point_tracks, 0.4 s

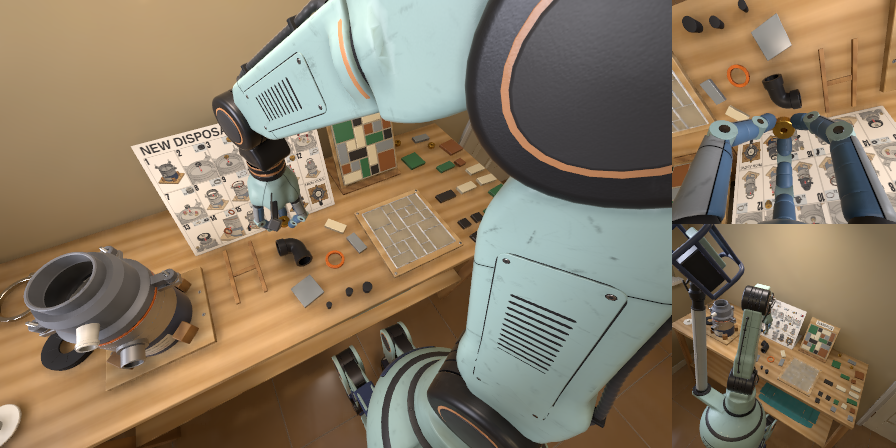R -113 -9 553, 0 55 83, -94 -28 18, 19, tips 0 -19 146, 15 8 146, -14 9 146. Base. Camera 637, 0 -55 -83
0: (271.2, 180.5, 0.453)
1: (290.7, 221.5, 0.550)
2: (274.4, 216.4, 0.557)
3: (0.000, -0.019, 0.146)
4: (0.015, 0.008, 0.146)
5: (-0.014, 0.009, 0.146)
base: (0.000, 0.000, 0.000)

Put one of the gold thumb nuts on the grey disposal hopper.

0: (199.1, 193.6, 0.396)
1: (232.4, 234.3, 0.495)
2: (219.7, 234.6, 0.495)
3: (0.000, -0.008, 0.141)
4: (0.002, 0.001, 0.139)
5: (-0.002, 0.001, 0.139)
